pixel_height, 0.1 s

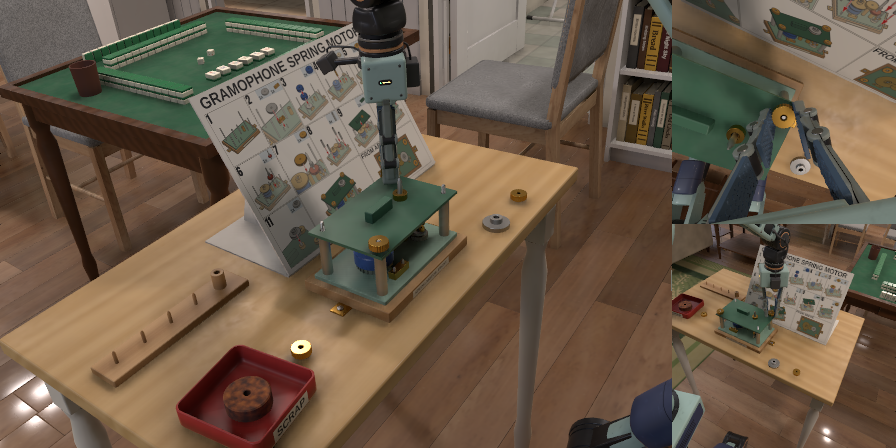R 37 489 943, 1 100 0, -1 0 100, 25. Camera 611, -5 53 85, 100 10 0

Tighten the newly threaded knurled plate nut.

R389163123502561500492
